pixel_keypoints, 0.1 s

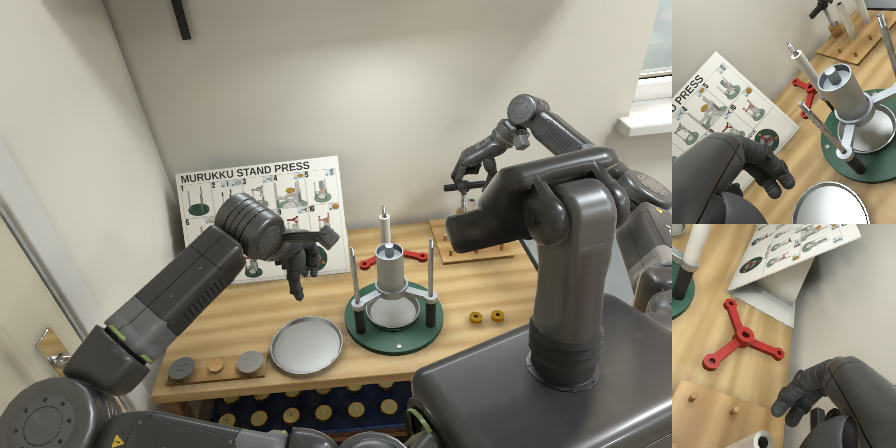R 346 -88 1151, 11 81 58, -97 -5 26, 35, tips 15 22 124, 24 72 125, 6 72 125, -10 40 66, -21 39 60. L -55 101 803, 11 81 58, -24 58 -78, 44, tips 15 -17 124, 23 -76 125, 6 -76 125, -10 -40 66, -22 -39 59. Base. Camera 794, -11 -81 -58

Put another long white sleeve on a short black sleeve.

R638381501646446501626446500t500500500i500500500m500500500r500500500l500500500 L457502500462605497473565502t500500500i500500500m500500500r500500500l500500500 B500500500
